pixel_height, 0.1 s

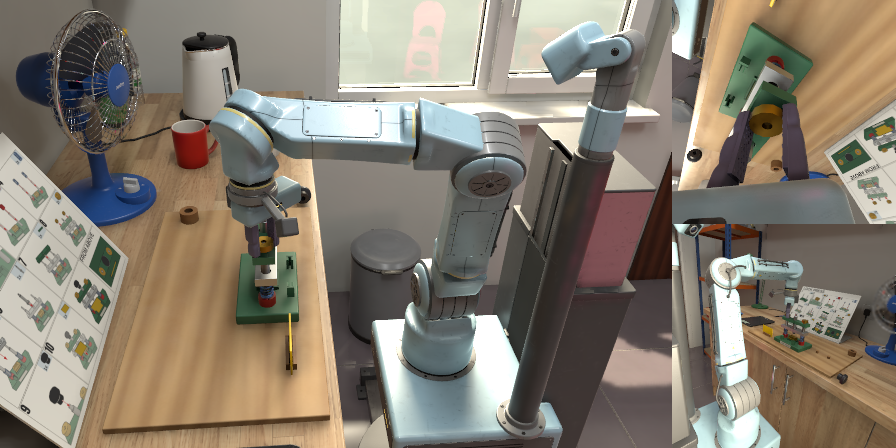R -111 515 727, 0 100 0, -67 0 -75, 28. Base. Camera 664, 1 54 84, 100 -1 0

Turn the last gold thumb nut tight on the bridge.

R254246148500519500494 B500500500
